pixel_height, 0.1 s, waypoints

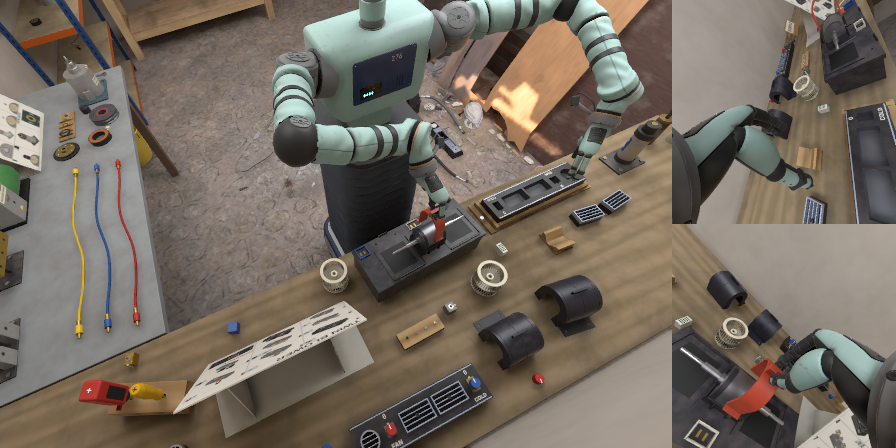R 196 732 498, 4 100 -4, 44 -5 -90, 5, tips 12 30 105, 17 47 106, 4 48 106. L 593 751 641, 0 100 0, 43 0 90, 70, tips 12 2 105, 18 -81 105, 3 -81 105. Base. Camera 992, -7 84 54, 100 8 0

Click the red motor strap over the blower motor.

R433213245500500500495t502517494i500487495m500496498 L572165241500500500500i500501500m500499500 B500500500
